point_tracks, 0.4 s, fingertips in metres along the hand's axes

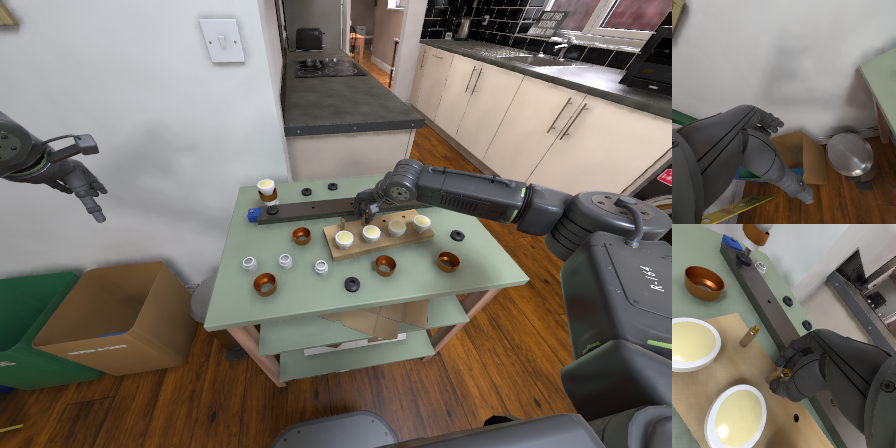R 81 -18 644, 0 71 71, -55 -59 59, 17, tips 13 26 104, 20 56 105, 5 56 105, -8 34 55, -18 33 50. L -447 -40 423, 0 71 70, 61 56 -57, 81, tips 13 10 103, 18 -89 104, 3 -90 105, -11 -90 102, -24 -88 86. Base. Head -9 44. Camera 491, 0 -71 -70
0: (367.5, 181.9, 0.559)
1: (367.3, 220.7, 0.633)
2: (359.1, 213.2, 0.655)
3 thumb: (0.013, 0.026, 0.104)
4 index: (0.020, 0.056, 0.105)
5 middle: (0.005, 0.056, 0.105)
6 ring: (-0.008, 0.034, 0.055)
7 little: (-0.018, 0.033, 0.050)
10: (38.8, 140.2, 0.338)
11: (98.3, 216.4, 0.394)
12: (97.9, 189.2, 0.451)
13 thumb: (0.013, 0.010, 0.103)
14 index: (0.018, -0.089, 0.104)
15 middle: (0.003, -0.090, 0.105)
16 ring: (-0.011, -0.090, 0.102)
17 little: (-0.024, -0.088, 0.086)
base: (0.000, 0.000, 0.000)
head: (-0.152, 0.776)

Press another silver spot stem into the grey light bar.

0: (367.5, 184.1, 0.563)
1: (367.6, 222.5, 0.636)
2: (359.0, 214.7, 0.660)
3 thumb: (0.013, 0.025, 0.104)
4 index: (0.020, 0.053, 0.105)
5 middle: (0.005, 0.054, 0.105)
10: (39.0, 140.2, 0.338)
11: (98.3, 216.4, 0.394)
12: (97.9, 189.2, 0.451)
head: (-0.154, 0.776)
